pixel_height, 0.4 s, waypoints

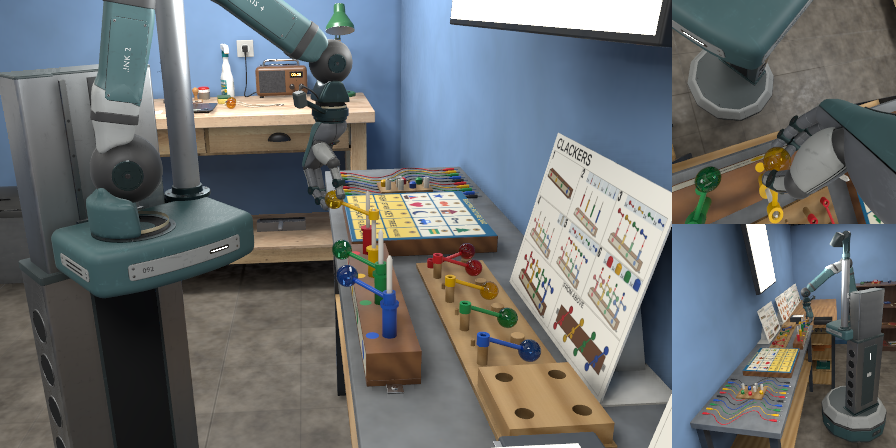R -13 340 1156, 32 80 -50, -49 59 64, 26, tips 15 25 124, 24 66 126, 6 66 125. Base. Camera 541, -1 32 95, 100 2 0

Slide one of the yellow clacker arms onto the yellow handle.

R332199195500500500486t504528491i497485496m500488496 B500500500
